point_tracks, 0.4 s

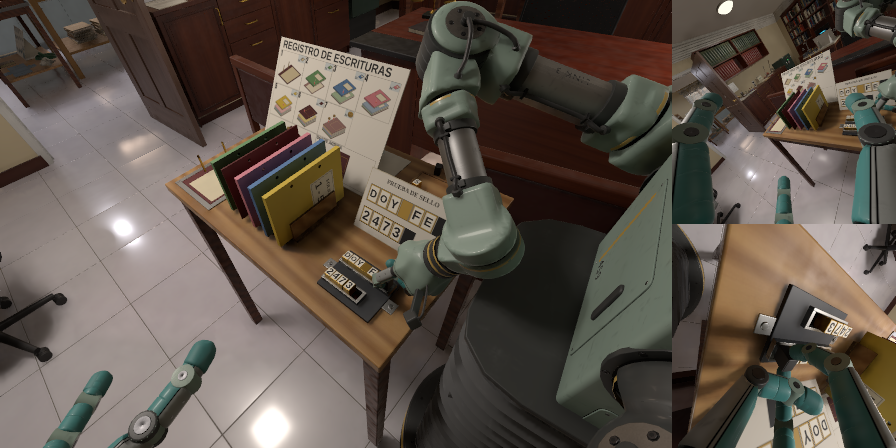R 101 107 604, -33 37 87, -58 -80 12, 27, tips 0 29 102, 14 8 147, -17 9 148. L -184 100 252, 7 -69 72, 100 1 -8, 142, tips 0 82 147, 71 -41 147, -71 -41 147. Camera 1411, -8 -68 -73
0: (426.9, 263.7, 0.500)
1: (397.4, 291.5, 0.601)
2: (382.0, 270.5, 0.607)
3: (0.000, 0.029, 0.102)
4: (0.014, 0.008, 0.147)
5: (-0.017, 0.009, 0.148)
10: (-45.6, 582.7, 0.165)
11: (197.3, 357.1, 0.245)
12: (0.9, 347.3, 0.259)
13: (0.000, 0.082, 0.147)
14: (0.071, -0.041, 0.147)
15: (-0.071, -0.041, 0.147)

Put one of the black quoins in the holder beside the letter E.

0: (421.7, 270.8, 0.497)
1: (394.5, 290.2, 0.604)
2: (383.3, 276.3, 0.607)
4: (0.006, 0.007, 0.144)
5: (-0.008, 0.008, 0.145)
10: (-46.9, 584.4, 0.165)
11: (196.8, 358.0, 0.245)
12: (0.2, 348.1, 0.258)
